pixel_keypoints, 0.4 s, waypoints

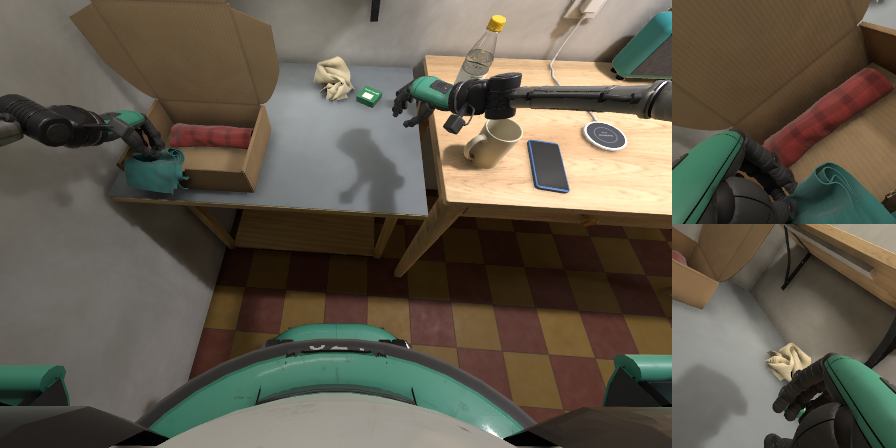R 166 -265 632, -28 17 95, -65 -76 -5, 20, tips 15 30 125, 21 64 126, 4 64 125, -13 65 121, -28 67 109. L -420 -168 597, 0 40 92, -7 91 -40, 0, tips 13 -41 124, 23 -55 126, 5 -54 127, -13 -47 121, -28 -49 110. Base. Head 0 55. Camera 543, 0 -46 -89

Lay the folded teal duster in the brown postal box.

R596289500572351501559328500t500500500i500500500m500500500r500499500l501500500 L285333522323397518326387518t505472487i497517492m500511495r500501501l500499500
